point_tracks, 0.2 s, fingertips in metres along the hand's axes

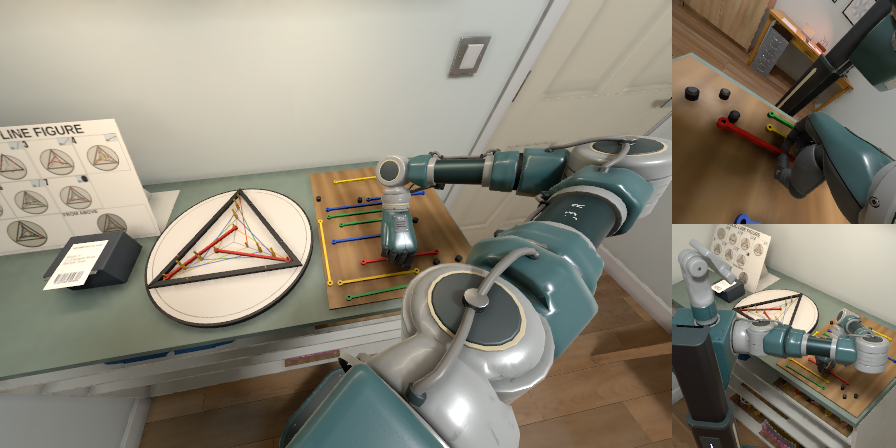R 159 92 570, 2 70 71, 7 71 -70, 0, tips 18 36 106, 19 53 108, 7 43 66, -9 40 58, -20 38 54. Base. Head -45 51. Camera 518, 0 -63 -78
0: (407.3, 226.4, 0.485)
1: (396.4, 255.9, 0.577)
2: (398.5, 262.3, 0.563)
3 thumb: (0.018, 0.036, 0.106)
4 index: (0.019, 0.053, 0.108)
5 middle: (0.007, 0.043, 0.066)
6 ring: (-0.009, 0.040, 0.058)
7 little: (-0.020, 0.038, 0.054)
base: (0.000, 0.000, 0.000)
head: (-0.784, 0.892)

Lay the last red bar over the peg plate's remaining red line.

0: (409.2, 222.8, 0.474)
1: (397.7, 253.5, 0.566)
2: (399.9, 260.1, 0.552)
3 thumb: (0.020, 0.054, 0.095)
4 index: (0.023, 0.036, 0.097)
5 middle: (0.007, 0.043, 0.067)
head: (-0.782, 0.891)
